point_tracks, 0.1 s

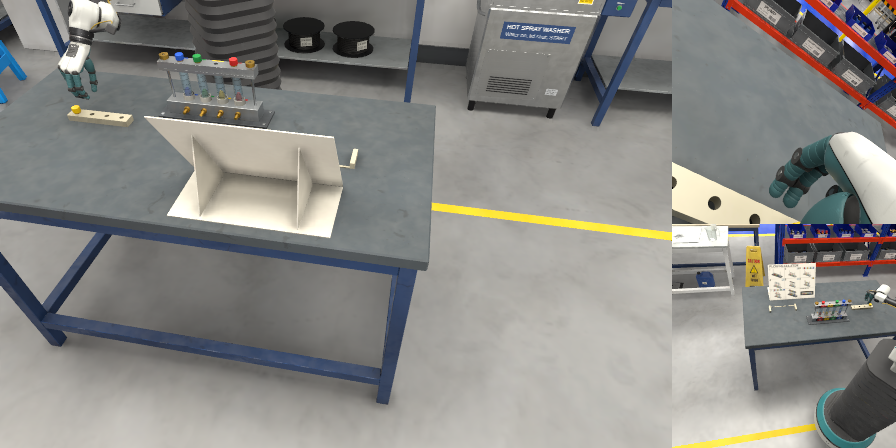R -759 -407 1400, -1 70 71, -31 67 -67, 28, tips 15 25 124, 24 68 125, 7 68 126, -10 40 66, -21 39 60. Base. Camera 1663, 1 -70 -71
0: (72.1, 52.5, 1.315)
1: (93.0, 86.7, 1.416)
2: (82.5, 94.1, 1.384)
3: (0.015, 0.025, 0.124)
4: (0.024, 0.068, 0.125)
5: (0.007, 0.068, 0.126)
6: (-0.010, 0.040, 0.066)
7: (-0.021, 0.039, 0.060)
base: (0.000, 0.000, 0.000)

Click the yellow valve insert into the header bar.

0: (59.0, 60.7, 1.330)
1: (80.6, 94.0, 1.431)
2: (69.7, 101.5, 1.399)
6: (-0.010, 0.040, 0.065)
